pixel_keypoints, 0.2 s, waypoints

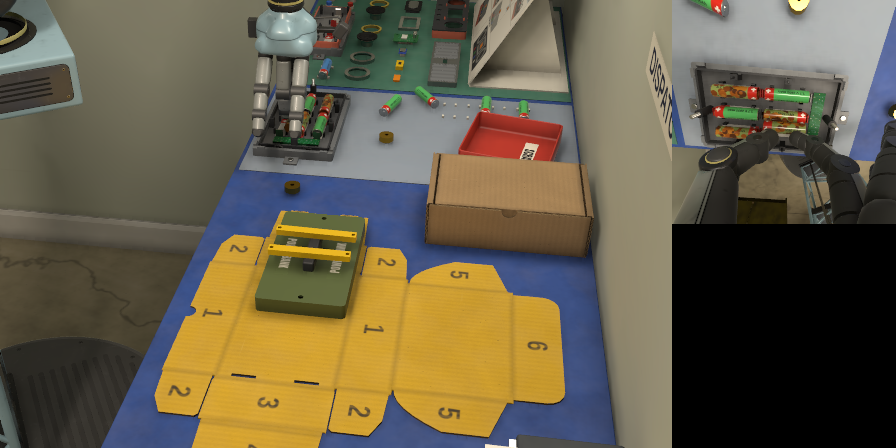R -81 -212 1595, 0 82 57, -12 57 -82, 13, tips 0 -19 176, 30 125 157, 0 17 178, -30 125 157. Base. Camera 1610, 0 -82 -57

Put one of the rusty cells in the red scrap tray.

R451221499455309501451324498t500500500i500501500m500500500r500500500 B501500500
